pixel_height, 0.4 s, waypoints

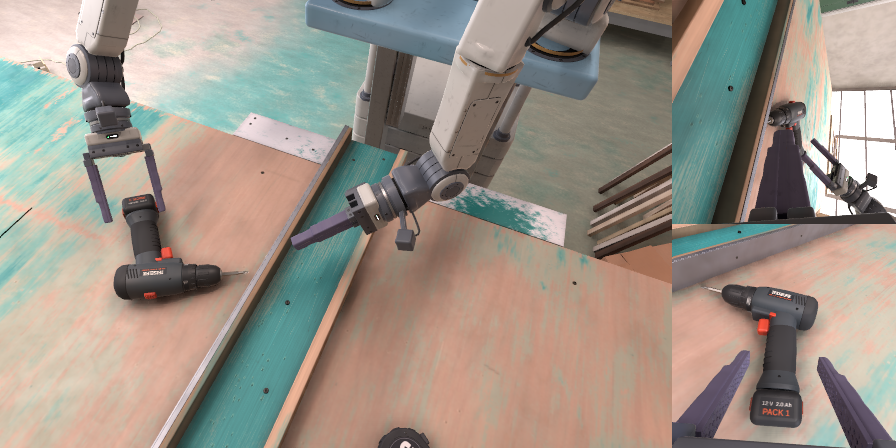R -330 584 425, 21 69 -69, -93 -9 -37, 76. L -33 547 345, -88 39 -28, -37 -92 -12, 0. Camera 659, 4 82 57, 100 -4 0

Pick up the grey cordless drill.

R147248020 L300240112500500500500
